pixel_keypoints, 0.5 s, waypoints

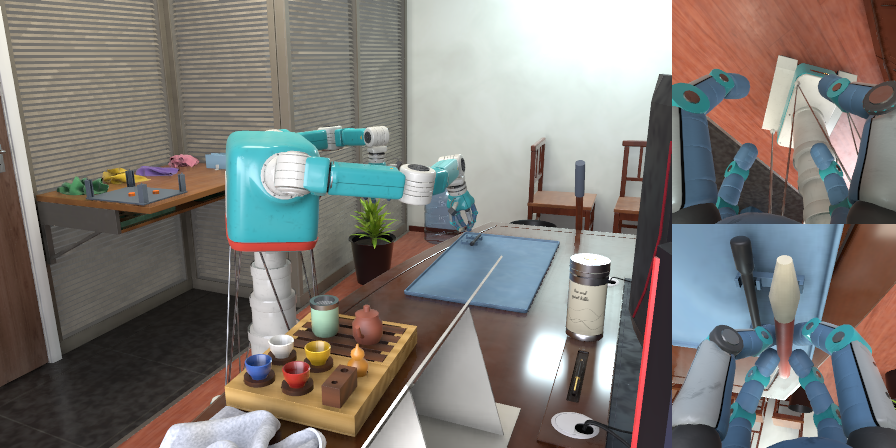R 413 7 1846, 31 85 44, -34 -34 88, 14, tips 0 -13 123, 15 0 123, 0 14 123, -14 0 123. L 146 -94 2052, 3 96 27, 94 6 -33, 68, tips 0 41 123, 41 0 123, 0 -41 123, -41 0 123. Base. Camera 564, -3 -96 -26

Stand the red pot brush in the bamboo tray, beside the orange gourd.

R620428492631480494626476490t500503499i495500498m500495498r505500498 L540409500553460499527458501t500500500i500500500m500500500r500500500 B500500500
